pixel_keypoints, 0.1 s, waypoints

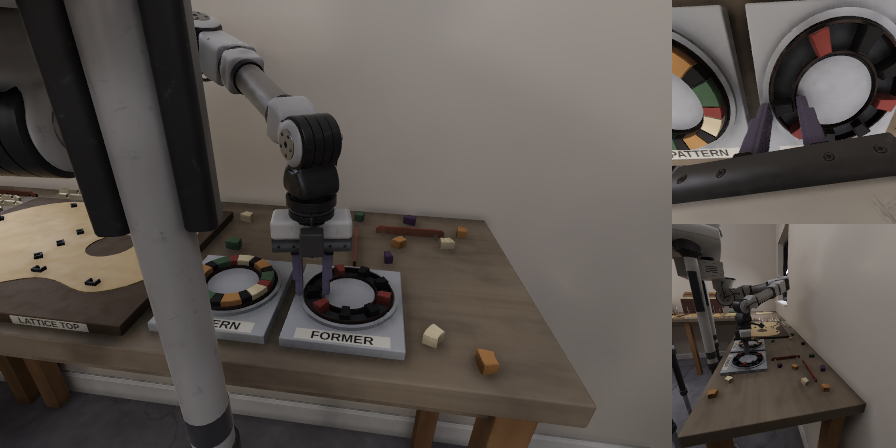R -36 95 540, -2 90 44, 100 -1 6, 30. Base. Camera 1220, 2 -90 -44

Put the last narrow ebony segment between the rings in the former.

R476465498460573497492572497 B500500500
